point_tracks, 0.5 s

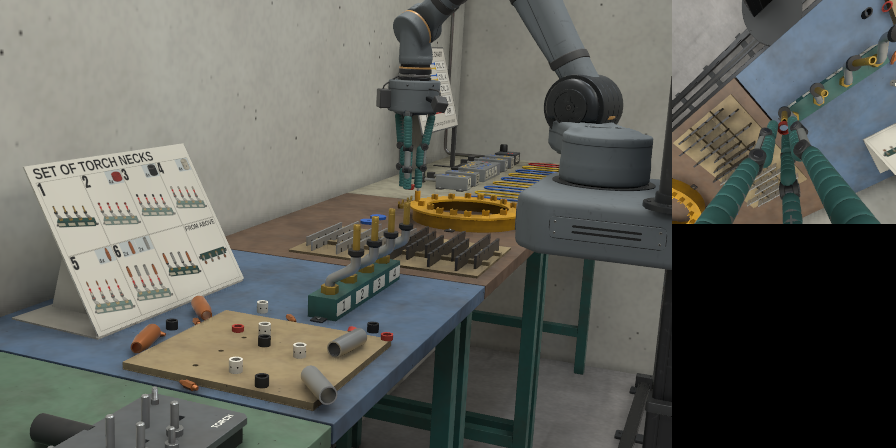R 145 -84 1754, -3 98 21, -32 19 -93, 19. Base. Camera 475, 3 -98 -21
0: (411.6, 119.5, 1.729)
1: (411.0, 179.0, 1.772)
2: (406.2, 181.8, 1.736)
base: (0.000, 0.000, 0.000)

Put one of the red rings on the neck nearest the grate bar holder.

0: (411.4, 121.1, 1.732)
1: (410.6, 180.6, 1.773)
2: (406.5, 183.1, 1.742)
